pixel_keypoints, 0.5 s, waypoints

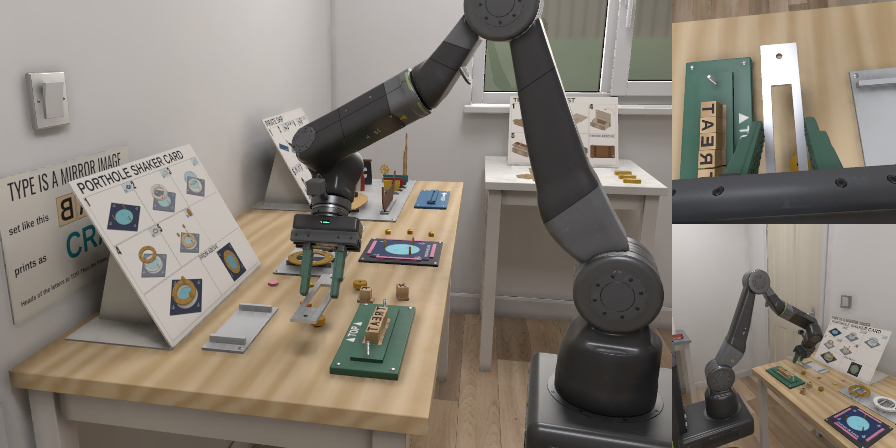R -26 105 1029, -12 94 -32, -98 -5 21, 39. Base. Camera 452, -1 -97 -26

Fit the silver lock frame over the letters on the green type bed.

R545506485553613486522610484 B500500500
